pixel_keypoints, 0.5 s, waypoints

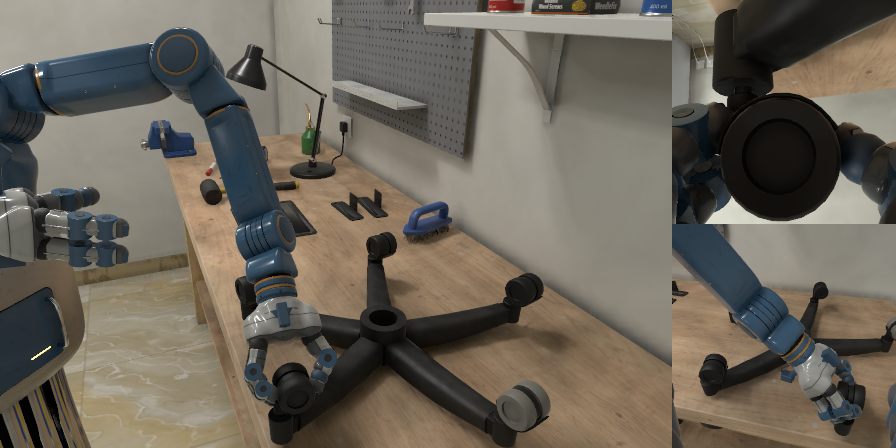R -277 -8 580, 81 -7 58, 56 37 -74, 115, tips 0 -72 116, 15 70 117, -15 70 117. L -58 215 684, 22 89 -40, 96 -14 23, 41, tips 0 31 115, 16 -33 117, -15 -31 117. Camera 1447, -1 -92 -40

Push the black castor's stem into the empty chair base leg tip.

R137501500 L442628511473748509441759514t500476488i495525487m505523488
